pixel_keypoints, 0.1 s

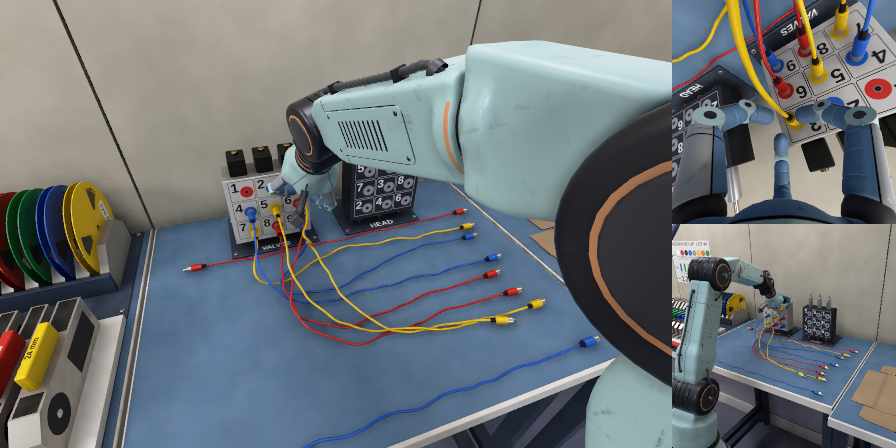R -61 -67 634, -20 22 96, -71 -70 1, 30, tips 0 -21 132, 19 11 133, -24 10 134. Base. Head -18 38. Camera 488, 0 -79 -62

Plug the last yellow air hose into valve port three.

R475404444477461450457435453t500501500i498498498m506512501 B500500500
